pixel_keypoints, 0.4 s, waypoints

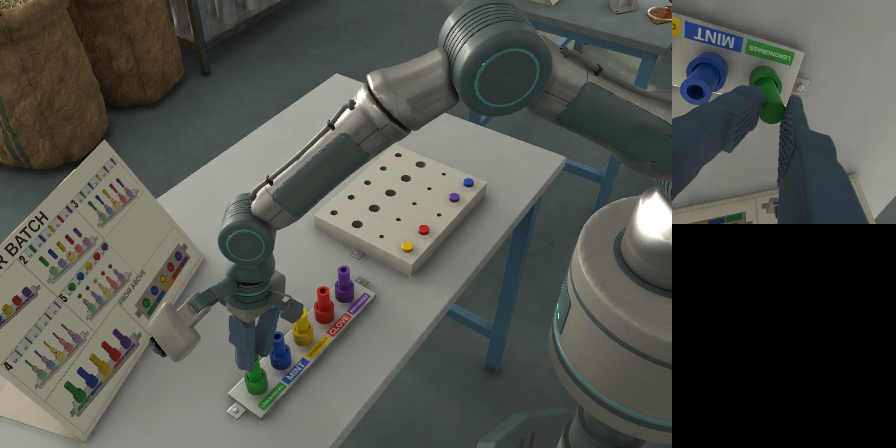R -139 210 995, -9 82 57, -61 40 -68, 19. Base. Camera 929, -4 -73 -68

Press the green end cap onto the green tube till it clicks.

R413614502418692499405709505 B500500500
